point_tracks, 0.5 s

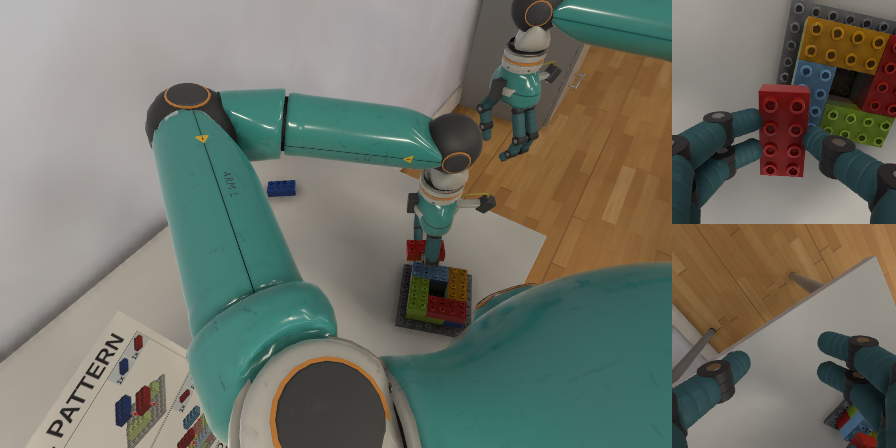R 303 -153 708, 7 66 74, 40 66 -63, 45, tips 0 -32 145, 12 31 147, -12 31 147. L 155 39 653, 6 58 81, -8 81 -58, 26, tips 0 21 144, 12 -22 146, -12 -22 146. Base. Camera 640, -5 -62 -79
0: (515.3, 80.5, 0.619)
1: (486.0, 132.2, 0.729)
2: (509.5, 150.7, 0.688)
3: (0.000, -0.032, 0.145)
4: (0.012, 0.031, 0.147)
5: (-0.012, 0.031, 0.147)
10: (435.8, 201.5, 0.555)
11: (425.7, 256.8, 0.639)
12: (424.1, 234.4, 0.666)
13: (0.000, 0.021, 0.144)
14: (0.012, -0.022, 0.146)
15: (-0.012, -0.022, 0.146)
base: (0.000, 0.000, 0.000)

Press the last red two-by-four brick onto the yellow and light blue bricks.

0: (515.2, 80.7, 0.619)
1: (485.9, 132.4, 0.729)
2: (509.4, 150.9, 0.688)
4: (0.012, 0.030, 0.147)
10: (466.5, 220.1, 0.545)
11: (451.4, 270.1, 0.633)
12: (452.7, 254.5, 0.650)
13: (0.000, -0.001, 0.134)
14: (0.012, -0.004, 0.140)
15: (-0.012, -0.003, 0.140)
